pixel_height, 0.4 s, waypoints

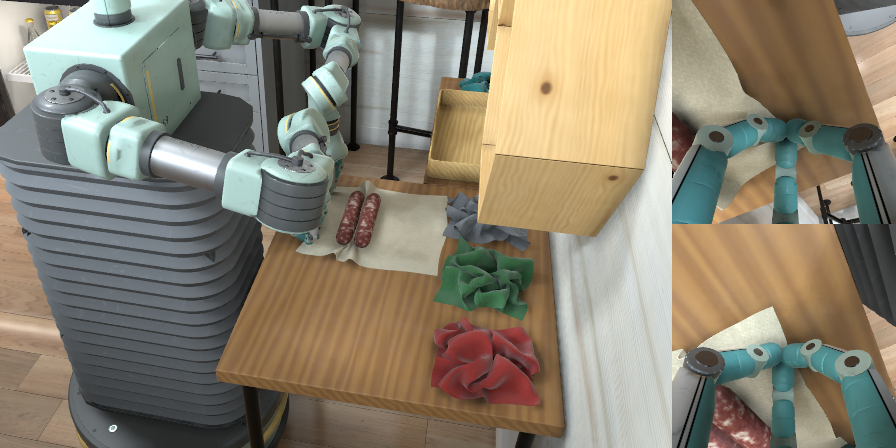R -57 835 1026, 0 100 0, -31 0 95, 0, tips 0 -10 142, 6 3 142, -7 3 142. L -23 835 1191, 0 100 0, -98 0 21, 1, tips 0 10 142, 7 -2 142, -8 -2 142. Base. Camera 846, 0 62 79, 100 0 0

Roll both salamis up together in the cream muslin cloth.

R306236009499499500502t500512494i482490488m517491488 L324189009500500499502t500488494i482508488m518508488 B500500500
